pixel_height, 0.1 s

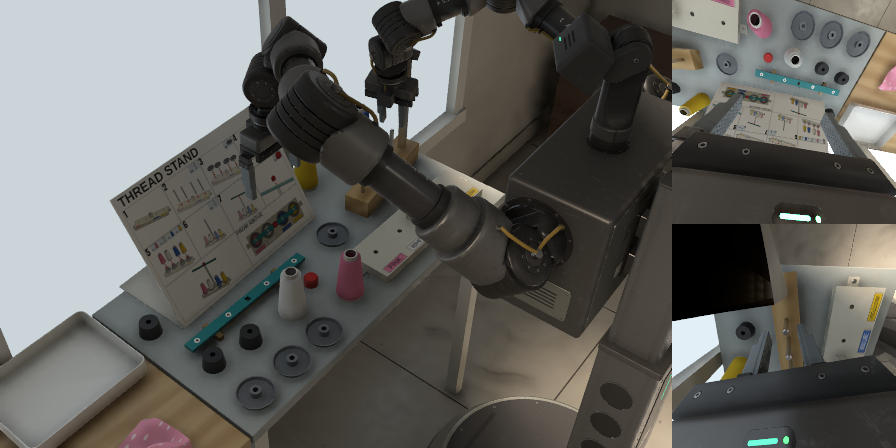R 128 1144 1599, 7 98 16, 91 0 -41, 36. L -116 989 1205, 0 100 0, -63 0 -78, 110. Camera 1309, 0 68 74, 100 0 0

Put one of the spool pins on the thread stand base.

R392121156 L272175319
